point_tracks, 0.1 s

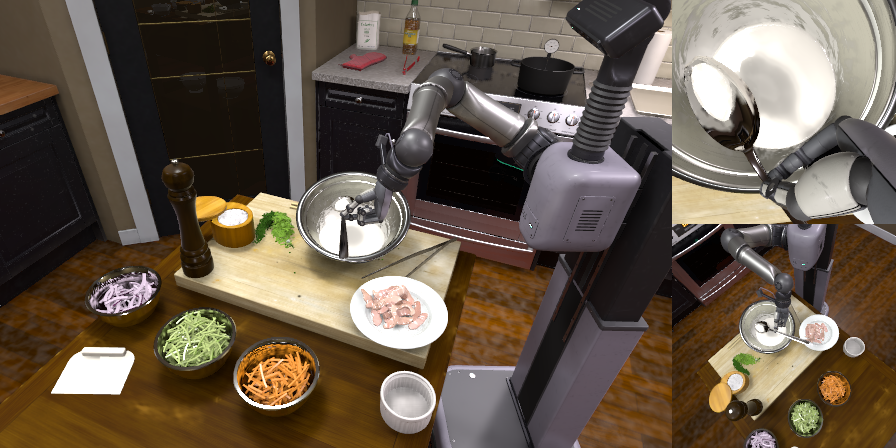R 21 -18 933, -93 34 17, 37 75 55, 0, tips 13 36 104, 14 44 105, 5 37 53, -8 36 47. Camera 1613, 1 -81 -59
0: (399.2, 194.1, 0.913)
1: (343.2, 210.6, 0.928)
2: (346.6, 217.9, 0.939)
3: (0.013, 0.036, 0.104)
4: (0.014, 0.044, 0.105)
5: (0.005, 0.037, 0.053)
6: (-0.008, 0.036, 0.047)

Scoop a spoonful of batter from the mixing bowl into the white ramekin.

0: (401.5, 200.0, 0.908)
1: (343.6, 210.4, 0.920)
2: (346.1, 217.5, 0.932)
3: (0.014, 0.059, 0.092)
4: (0.020, 0.017, 0.089)
6: (-0.008, 0.035, 0.047)
